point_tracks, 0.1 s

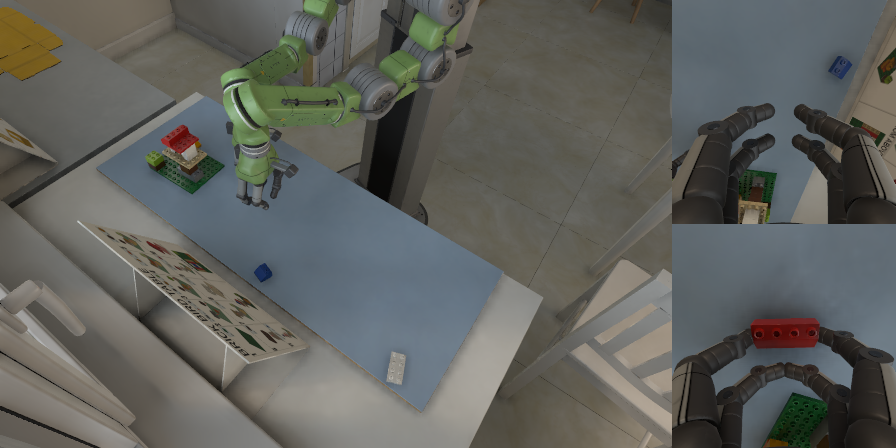R -234 -168 1197, -5 58 81, -19 79 -58, 57, tips 18 -35 146, 18 38 146, -18 5 138, -18 -5 138. L -166 -62 968, -5 58 82, -43 72 -54, 19, tips 18 17 146, 18 -17 147, -18 -17 147, -18 17 147. Base. Camera 919, 6 -58 -81
0: (246.0, 129.8, 1.099)
1: (255.1, 153.0, 1.219)
2: (246.6, 172.5, 1.174)
3: (0.018, -0.035, 0.146)
4: (0.018, 0.038, 0.146)
5: (-0.018, 0.005, 0.138)
6: (-0.018, -0.005, 0.138)
10: (256.1, 157.9, 0.871)
11: (256.8, 201.2, 0.958)
12: (265.8, 189.4, 0.979)
13: (0.018, 0.017, 0.146)
14: (0.018, -0.017, 0.147)
15: (-0.018, -0.017, 0.147)
16: (-0.018, 0.017, 0.147)
base: (0.000, 0.000, 0.000)

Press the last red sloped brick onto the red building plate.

0: (245.3, 124.4, 1.085)
1: (253.6, 150.2, 1.200)
2: (246.9, 166.1, 1.164)
3: (0.018, 0.003, 0.132)
4: (0.018, -0.015, 0.124)
5: (-0.018, -0.013, 0.128)
6: (-0.018, 0.013, 0.129)
10: (256.1, 157.8, 0.870)
11: (256.8, 201.2, 0.958)
12: (265.8, 189.4, 0.979)
14: (0.018, -0.018, 0.146)
15: (-0.018, -0.018, 0.146)
16: (-0.018, 0.017, 0.146)
